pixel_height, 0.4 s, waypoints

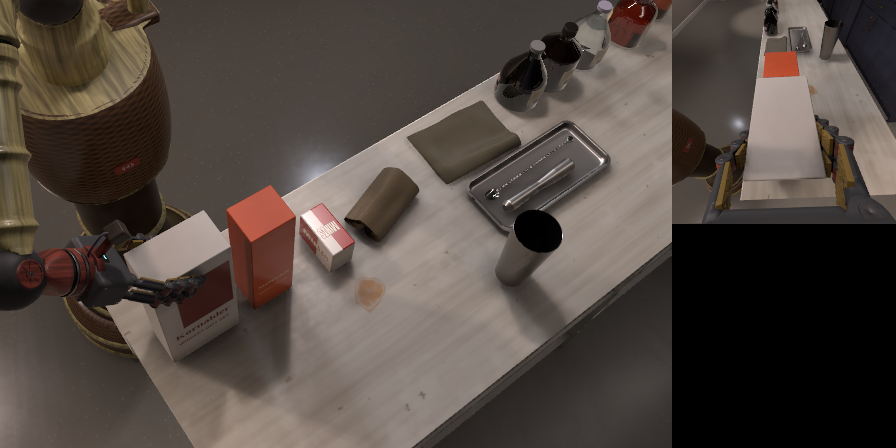R -173 987 489, 58 70 43, 60 0 -80, 80. Camera 1255, 7 86 50, 100 -8 0

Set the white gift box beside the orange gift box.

R173264269500500500533
